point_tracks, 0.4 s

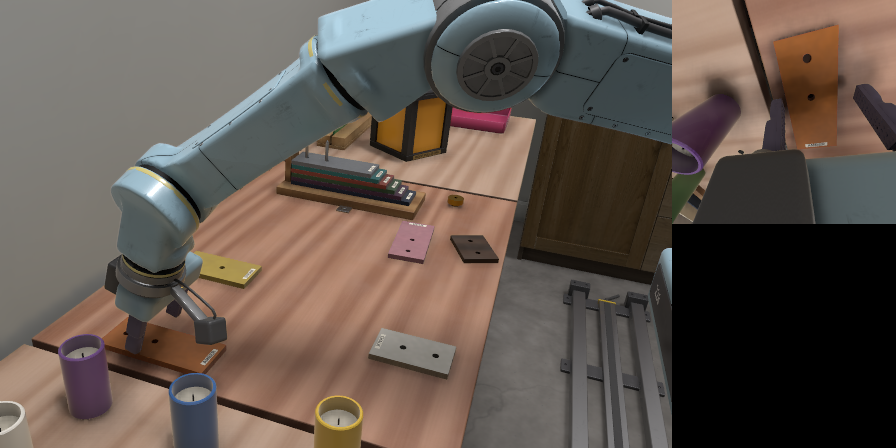R -223 129 683, -31 81 50, 34 -39 85, 68. Base. Camera 459, 5 -90 -44
0: (153.8, 254.2, 0.623)
1: (110.9, 360.8, 0.645)
2: (159.7, 317.4, 0.720)
base: (0.000, 0.000, 0.000)

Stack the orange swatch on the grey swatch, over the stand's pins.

0: (153.8, 258.0, 0.624)
1: (110.5, 364.4, 0.646)
2: (159.6, 320.5, 0.721)
